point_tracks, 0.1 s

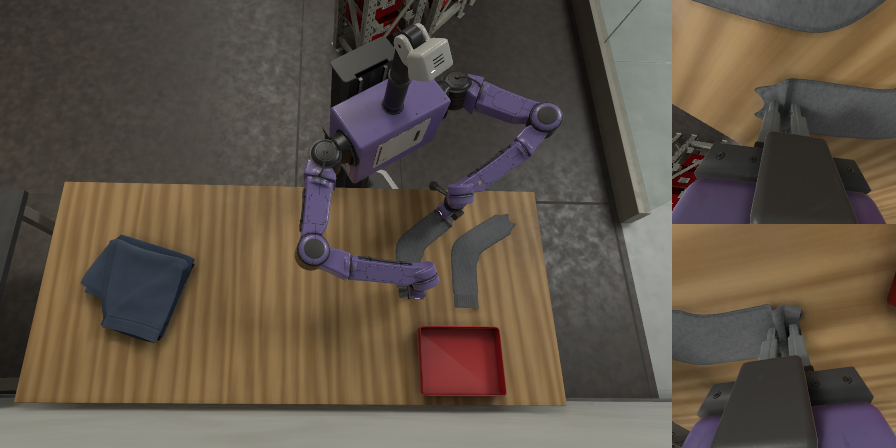R 250 220 1479, -4 33 94, 2 95 -33, 17. L 385 -27 1569, -3 33 94, -81 54 -22, 17. Base. Camera 2274, 4 -33 -94
0: (416.4, 280.8, 1.366)
1: (408.4, 282.6, 1.485)
2: (409.2, 293.4, 1.473)
10: (451.9, 203.0, 1.456)
11: (438.5, 218.2, 1.566)
12: (446.2, 212.7, 1.573)
base: (0.000, 0.000, 0.000)

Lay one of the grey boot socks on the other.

0: (416.2, 279.6, 1.368)
1: (408.3, 281.8, 1.487)
2: (409.0, 291.8, 1.476)
10: (450.6, 203.7, 1.455)
11: (437.5, 218.6, 1.565)
12: (444.8, 213.5, 1.572)
